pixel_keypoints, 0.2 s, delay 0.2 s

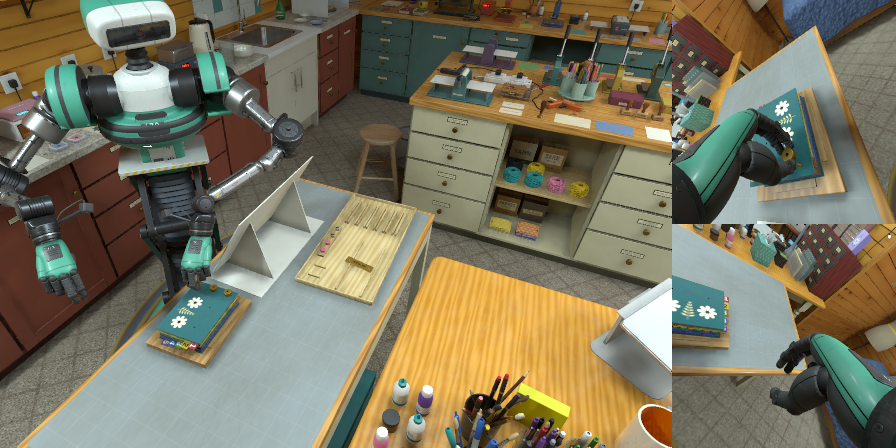R -632 167 1062, 2 83 55, 57 44 -69, 29, tips 15 25 124, 23 69 125, 6 69 125, -10 41 66, -22 39 60. L -391 163 1220, 0 79 61, 12 -60 79, 13, tips 15 -32 125, 24 -59 125, 5 -59 125, -10 -42 56, -22 -41 51. Base. Camera 977, 1 -79 -61

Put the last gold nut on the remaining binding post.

R225542500242591502245609498t500500500i500500500m500500500r500500500l500500500 L355535513364578508362587516t502486496i498507498m501507497r500500500l501501500 B500500500
